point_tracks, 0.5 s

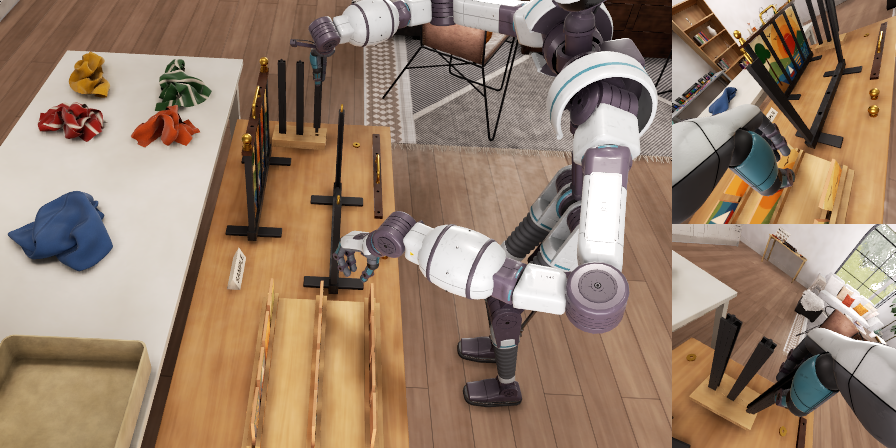R -63 -511 2289, -5 75 66, 5 -66 75, 12, tips 21 41 153, 31 73 154, 7 75 154. L 57 124 1705, -4 74 67, 74 47 -48, 23, tips 21 -36 153, 30 -80 155, 6 -80 154. Base. Camera 1453, 4 -74 -67
0: (318.1, 45.7, 2.210)
1: (316.7, 79.6, 2.277)
2: (317.4, 75.1, 2.301)
3: (0.021, 0.041, 0.153)
4: (0.031, 0.073, 0.154)
5: (0.007, 0.075, 0.154)
10: (359.6, 237.1, 1.625)
11: (363.0, 274.8, 1.694)
12: (350.4, 266.4, 1.715)
13: (0.021, -0.036, 0.153)
14: (0.030, -0.080, 0.155)
15: (0.006, -0.080, 0.154)
base: (0.000, 0.000, 0.000)

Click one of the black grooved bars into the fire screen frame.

0: (320.2, 51.8, 2.098)
1: (319.7, 86.4, 2.170)
2: (318.9, 83.4, 2.185)
3: (0.025, 0.068, 0.143)
4: (0.030, 0.056, 0.148)
5: (0.007, 0.066, 0.150)
10: (359.6, 237.2, 1.625)
11: (363.1, 275.0, 1.694)
12: (350.4, 266.6, 1.715)
15: (0.006, -0.080, 0.155)
